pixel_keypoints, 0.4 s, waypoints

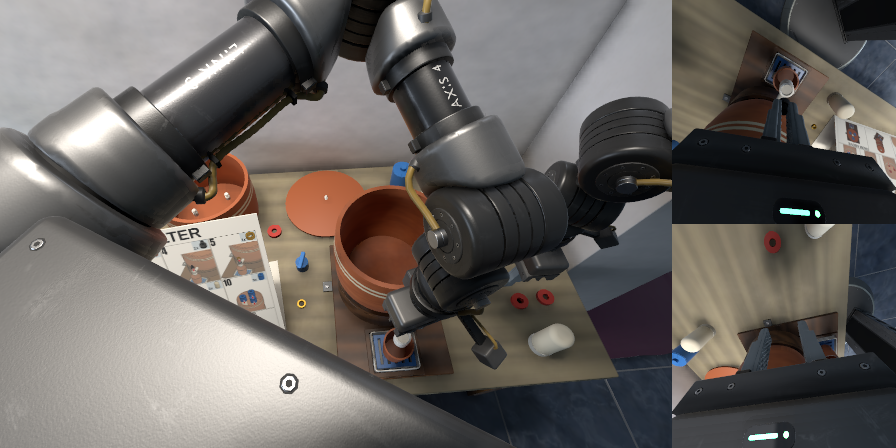R 295 78 572, 0 54 84, 7 84 -54, 39. L 122 154 505, -1 54 84, -94 28 -19, 9. Base. Head 26 57. Camera 716, 0 -54 -84

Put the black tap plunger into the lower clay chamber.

R699512499 L591616530567657525580650523 B500500500
